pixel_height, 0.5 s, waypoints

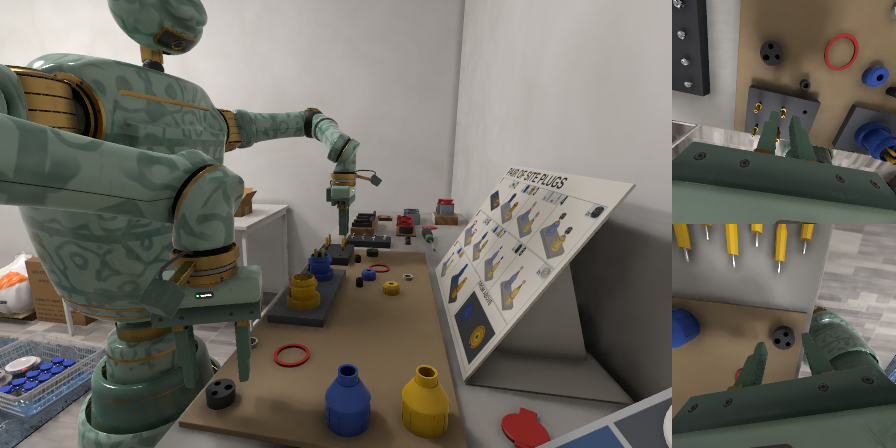R -140 254 344, 1 100 0, -99 1 -15, 49. L 20 213 874, 0 100 -1, -19 -1 -98, 17. Camera 303, 0 22 98, 100 1 0

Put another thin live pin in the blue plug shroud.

R217370049 L343237067501500500500
